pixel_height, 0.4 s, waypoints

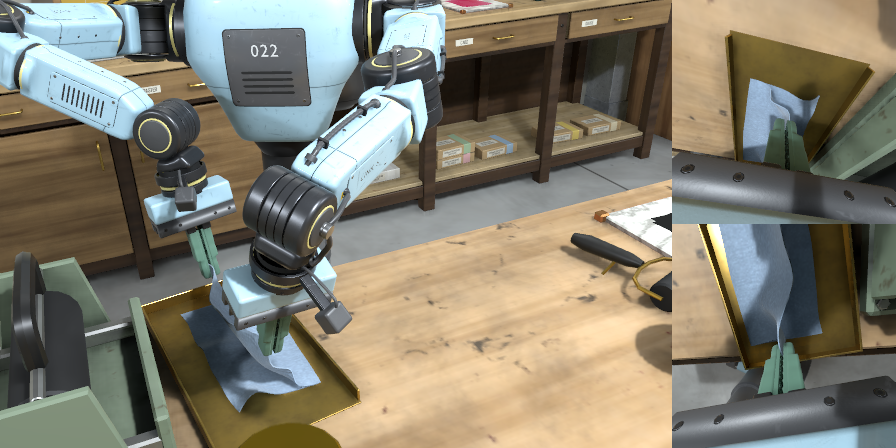R -207 494 802, 15 98 -11, -87 8 -48, 2. L -99 480 609, -20 95 25, -87 -6 -48, 2. Camera 560, -2 47 88, 100 5 0

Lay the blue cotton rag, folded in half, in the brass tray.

R201286036505500491502 L261358059495499505512
